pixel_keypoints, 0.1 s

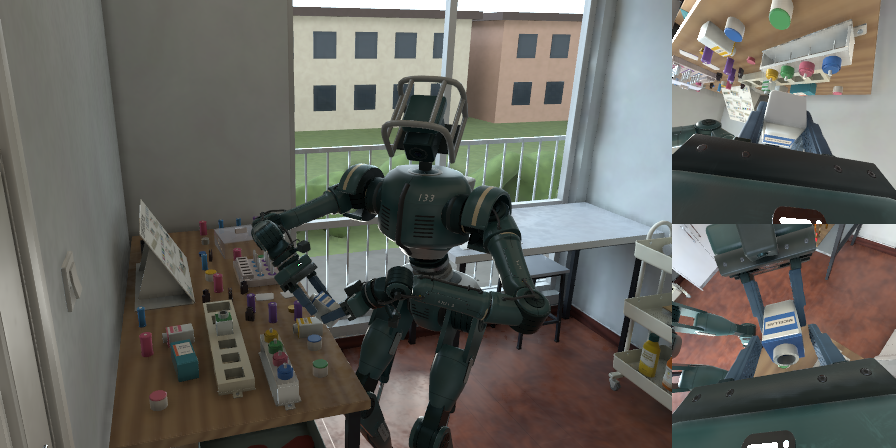R -41 197 1375, 61 79 -6, -45 28 -85, 66. L -10 221 1367, -74 42 53, -45 28 -85, 45. Base. Camera 853, 1 -95 -32

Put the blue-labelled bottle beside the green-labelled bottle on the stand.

R455561500 L532607500490638505500626495 B500500500
